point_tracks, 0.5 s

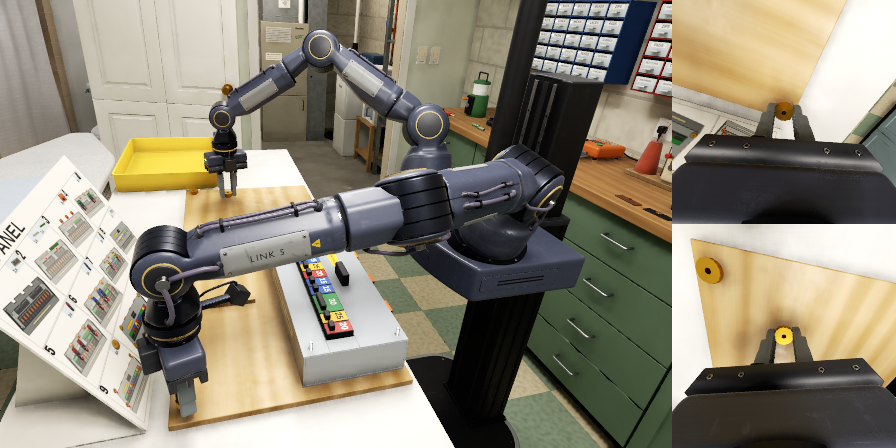R -317 -94 1230, -5 89 46, 85 -20 48, 23. L -211 242 585, -6 89 46, 51 42 -75, 24. Base. Camera 532, 6 -89 -45
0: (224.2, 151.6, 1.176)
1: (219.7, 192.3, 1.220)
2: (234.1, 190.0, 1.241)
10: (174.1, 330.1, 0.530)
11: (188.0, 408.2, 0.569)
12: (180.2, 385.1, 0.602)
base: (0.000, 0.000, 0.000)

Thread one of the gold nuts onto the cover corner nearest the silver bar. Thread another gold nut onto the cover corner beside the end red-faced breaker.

0: (224.0, 149.3, 1.172)
1: (223.4, 189.5, 1.222)
2: (230.1, 188.5, 1.232)
10: (173.6, 325.6, 0.527)
11: (185.4, 398.0, 0.575)
12: (181.9, 387.5, 0.590)
